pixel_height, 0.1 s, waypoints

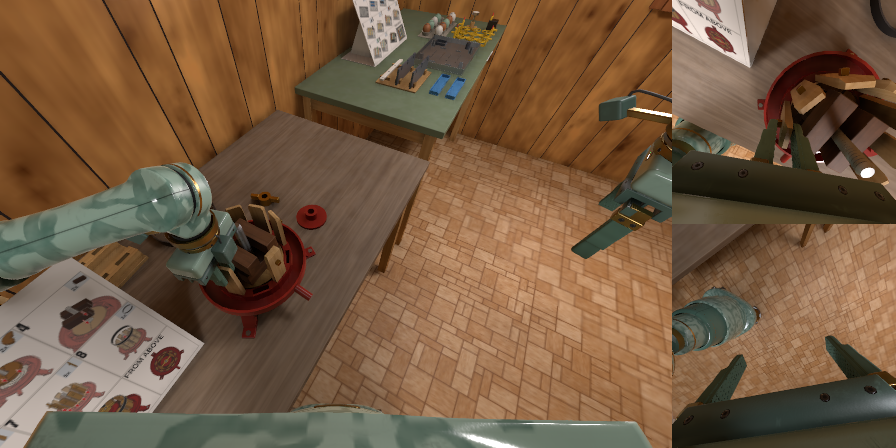R 376 306 234, -1 100 1, 72 0 69, 110. L -209 458 232, -1 100 -1, 21 1 98, 20. Base. Camera 629, 0 80 61, 100 0 0

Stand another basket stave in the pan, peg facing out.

R599223323500500500500 L219266193501500500500 B500500500
